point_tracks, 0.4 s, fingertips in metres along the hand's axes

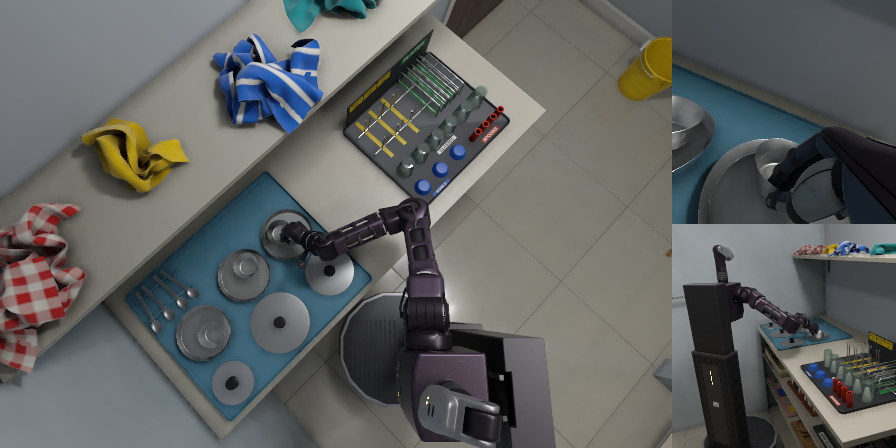R -162 51 1275, -38 30 87, -62 -79 0, 0, tips 13 33 104, 20 44 105, 7 44 106, -8 33 50, -17 32 45. Base. Camera 1290, 0 -21 -98
0: (296.1, 227.9, 1.170)
1: (287.1, 241.1, 1.275)
2: (283.3, 236.3, 1.275)
3 thumb: (0.013, 0.033, 0.104)
4 index: (0.020, 0.044, 0.105)
5 middle: (0.007, 0.044, 0.106)
6 ring: (-0.008, 0.033, 0.050)
7 little: (-0.017, 0.032, 0.045)
base: (0.000, 0.000, 0.000)

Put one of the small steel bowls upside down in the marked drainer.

0: (295.9, 227.5, 1.165)
1: (286.9, 240.9, 1.270)
2: (283.1, 236.0, 1.270)
3 thumb: (0.015, 0.053, 0.095)
4 index: (0.018, 0.036, 0.102)
5 middle: (0.004, 0.033, 0.100)
6 ring: (-0.008, 0.034, 0.050)
7 little: (-0.016, 0.032, 0.045)
